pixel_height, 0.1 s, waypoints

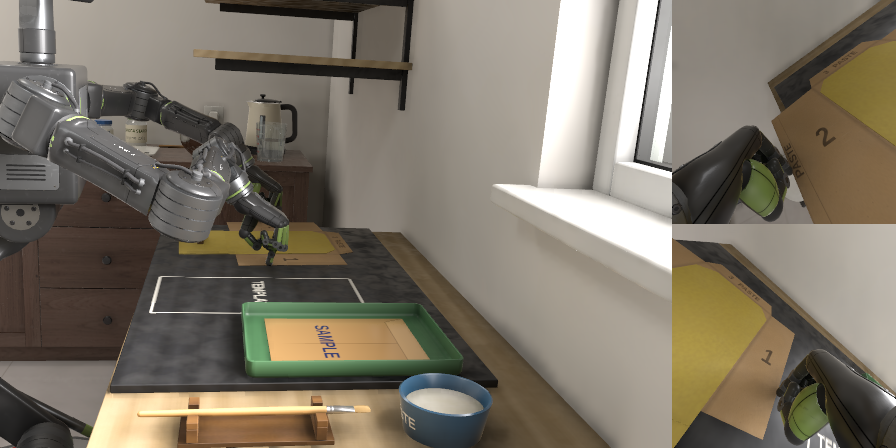R -113 385 1344, 0 100 -2, 99 0 15, 0, tips 21 44 80, 16 53 126, 6 44 75, -10 40 66, -22 39 59. L -152 396 1734, 1 100 -8, -99 -1 -16, 0, tips 21 -44 80, 17 -48 125, 6 -44 74, -10 -40 66, -22 -39 60. Base. Camera 413, 1 22 97, 100 -6 0

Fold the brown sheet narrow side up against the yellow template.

R265251039501500500500t500500500i500498500m500500501r500500500l500499500 L264219018499501500500t501499500i500501499m500500501r500500500l500501501 B500500500
